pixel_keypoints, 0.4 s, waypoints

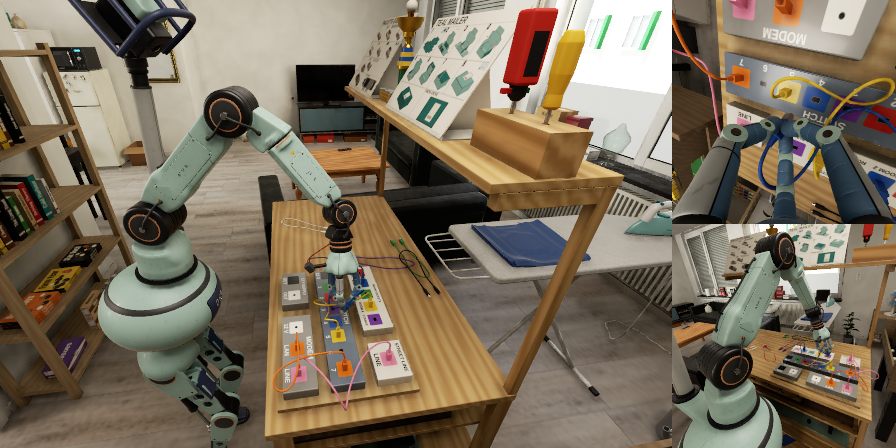R 20 217 867, 5 98 17, 18 -17 97, 4, tips 0 -11 147, 4 3 143, -12 10 147. Base. Camera 1580, 0 -87 -50

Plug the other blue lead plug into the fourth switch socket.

R498557512501621518504617504t500506497i500500500m506493496 B500500500
